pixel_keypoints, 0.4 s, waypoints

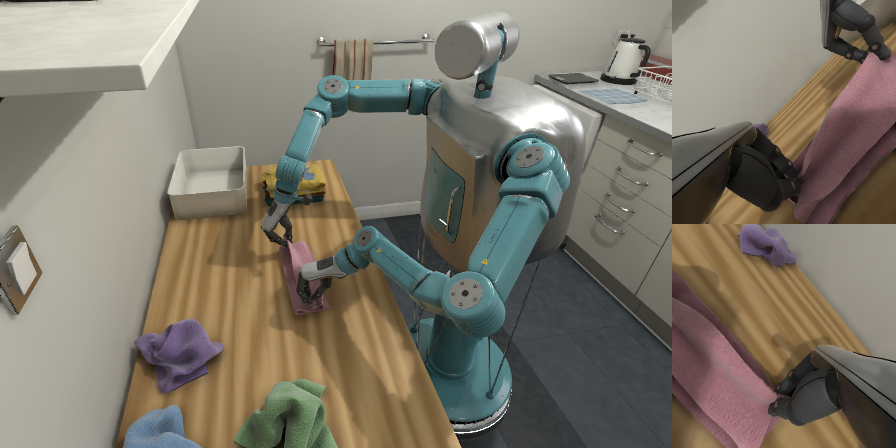R -146 53 1211, 31 71 63, -88 47 -9, 0, tips 15 37 125, 21 48 125, 4 47 126. L -68 182 1036, -25 82 52, 97 16 21, 0, tips 15 -33 123, 21 -46 124, 4 -43 123. Base. Camera 772, 0 -83 -56

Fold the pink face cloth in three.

R429488505450528504445533505t506543476i496473485m502486491 L480556504475612505467610505t505463481i496525485m502509494 B500500500
